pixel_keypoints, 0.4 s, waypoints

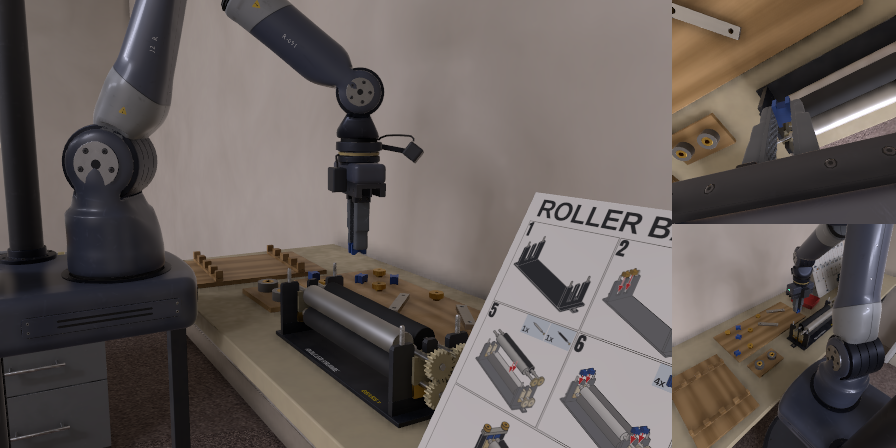R 34 25 940, -1 99 17, 30 16 -94, 16. Base. Camera 337, 0 -99 -17

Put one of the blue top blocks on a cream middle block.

R488425519484535513491541524 B500500500
